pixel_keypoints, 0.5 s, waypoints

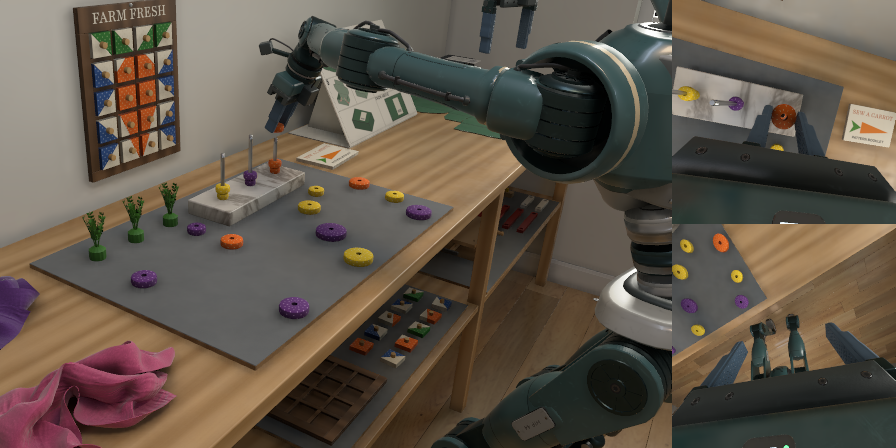R 326 -349 1332, -6 91 42, 74 -24 63, 110. L -122 -209 1425, -43 72 55, 48 -34 81, 33. Base. Camera 1366, 6 -91 -42

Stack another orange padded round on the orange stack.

L463284503443354494438357513 B500500500
